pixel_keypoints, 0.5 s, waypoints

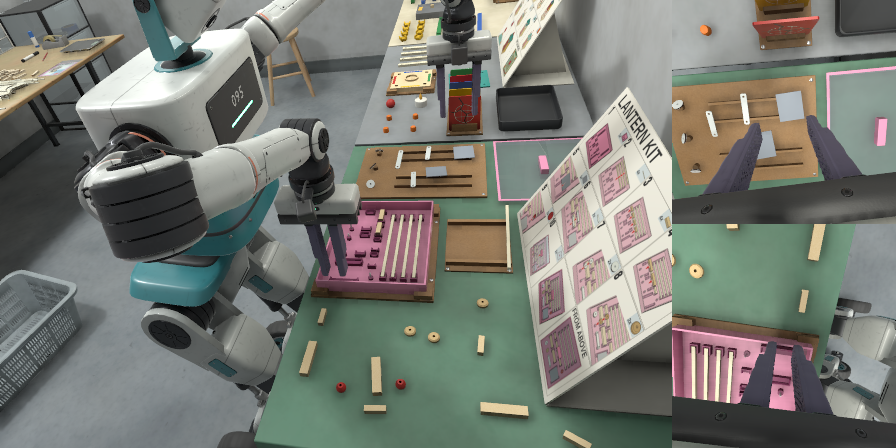R -3 76 850, 17 76 62, -96 0 27, 20. L 279 -261 1091, 16 77 62, 98 -3 -21, 58. Base. Camera 647, -16 -77 -62

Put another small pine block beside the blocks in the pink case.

R465532457491610460468608460 L620251500638326500603331500 B500500500
